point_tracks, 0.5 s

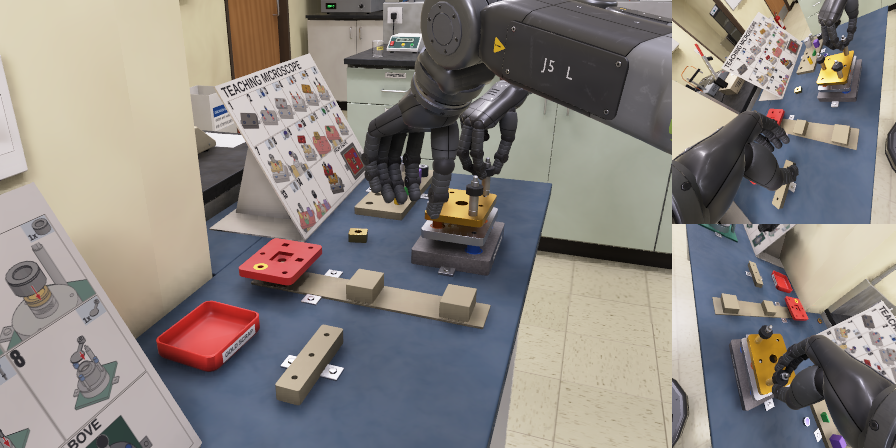R 248 -93 973, 3 92 40, -93 17 -33, 17, tips 15 30 124, 24 62 126, 6 62 125, -10 43 56, -22 42 51. L 95 -29 661, 3 92 40, 38 36 -85, 36, tips 15 -21 124, 21 -72 125, 4 -72 125, -12 -73 122, -27 -75 109. Base. Camera 439, -2 -92 -40
0: (491.7, 93.3, 0.926)
1: (495.6, 165.1, 0.979)
2: (476.4, 168.3, 0.967)
3: (0.015, 0.030, 0.124)
4: (0.024, 0.062, 0.126)
5: (0.006, 0.062, 0.125)
6: (-0.010, 0.043, 0.056)
7: (-0.022, 0.042, 0.051)
10: (423.9, 88.4, 0.614)
11: (433.3, 204.9, 0.638)
12: (408.0, 188.9, 0.685)
13: (0.015, -0.021, 0.124)
14: (0.021, -0.072, 0.125)
15: (0.004, -0.072, 0.125)
16: (-0.012, -0.073, 0.122)
17: (-0.027, -0.075, 0.109)
base: (0.000, 0.000, 0.000)

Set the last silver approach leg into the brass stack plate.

0: (491.9, 93.1, 0.927)
1: (492.8, 167.6, 0.967)
2: (479.9, 165.4, 0.980)
3: (0.017, 0.045, 0.120)
4: (0.023, 0.051, 0.123)
5: (0.006, 0.056, 0.123)
6: (-0.010, 0.043, 0.055)
7: (-0.021, 0.042, 0.051)
10: (423.9, 88.2, 0.614)
11: (433.2, 204.7, 0.638)
12: (408.1, 188.7, 0.685)
